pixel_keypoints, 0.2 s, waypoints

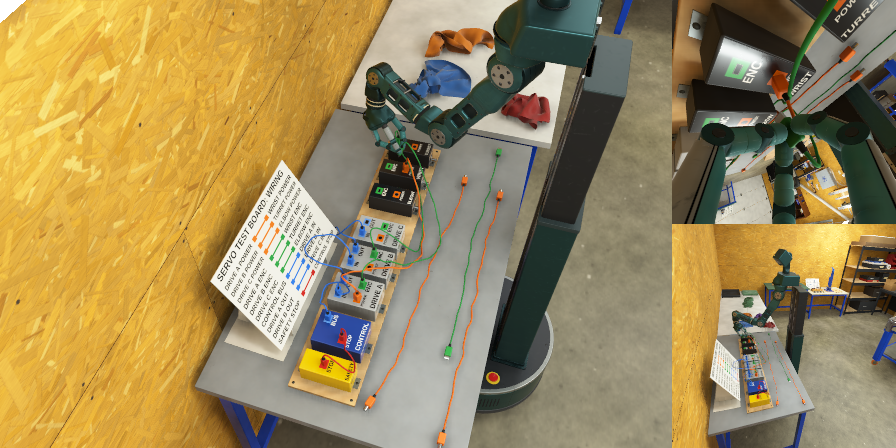R 193 -235 1965, 51 81 31, 76 -26 -59, 9, tips 0 -5 145, 14 8 151, -15 8 150. Base. Camera 1556, -5 -62 -78

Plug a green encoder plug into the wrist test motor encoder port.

R531348510553392506558389508t500499501i482489489m518490489 B500500500
